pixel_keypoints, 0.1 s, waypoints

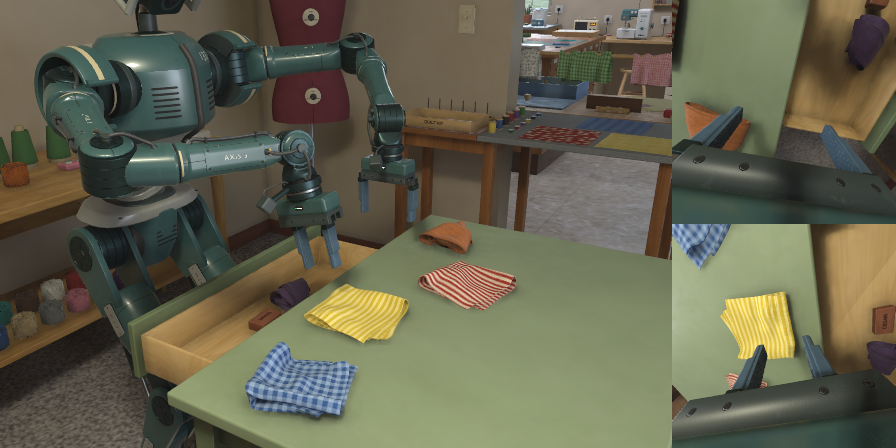R -26 66 1157, 23 95 23, -80 6 59, 50. L 115 -28 1437, 2 94 34, -82 -18 54, 110. Base. Camera 1362, -2 -94 -35

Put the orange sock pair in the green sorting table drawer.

R470457499500553500470553500 L571401502546472501597486502 B500500500
